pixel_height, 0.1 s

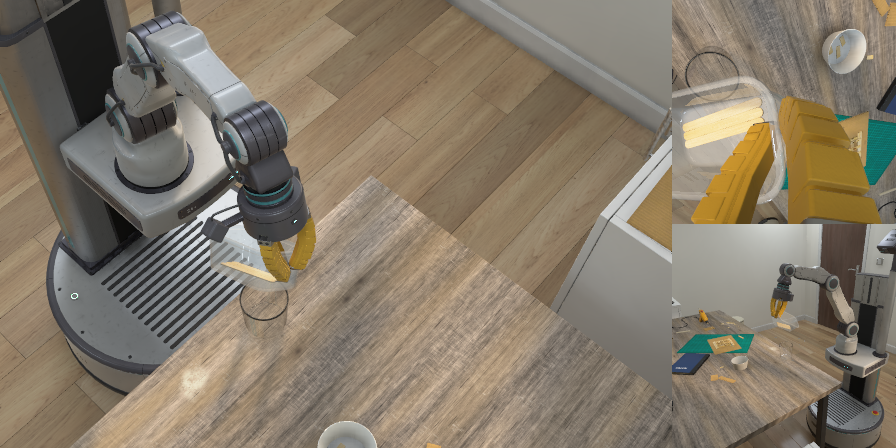R -30 1080 605, 16 96 -23, 66 -28 -70, 5. Camera 1352, 3 85 53, 100 -4 0

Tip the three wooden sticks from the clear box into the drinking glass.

R273292271484508491495
